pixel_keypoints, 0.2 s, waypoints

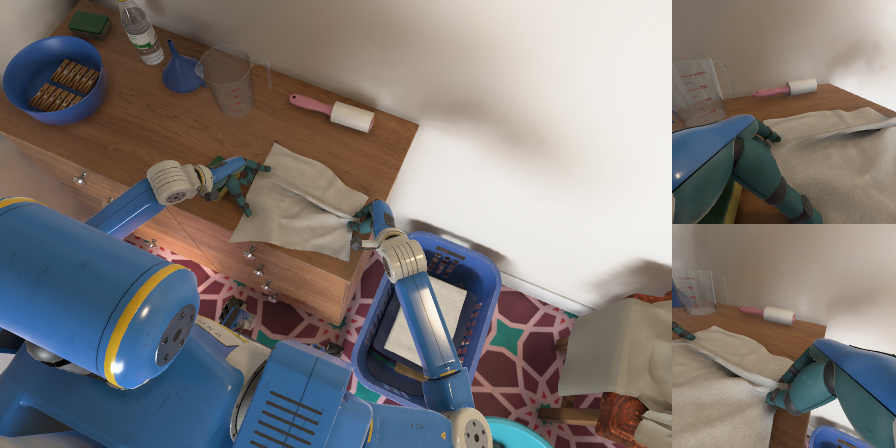R 45 -10 1055, -56 9 82, 35 -88 33, 0, tips 19 34 125, 17 48 124, 6 45 63. L -188 -82 1084, 54 48 69, -33 88 -35, 76, tips 18 16 122, 15 -108 123, 6 -43 74. Base. Camera 1791, 2 -37 -93

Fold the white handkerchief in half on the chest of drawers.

R551481483516496484519485484t501540481i507469480m500500499 L385405503414470505429423502t497495502i499496498m500500500 B500500500
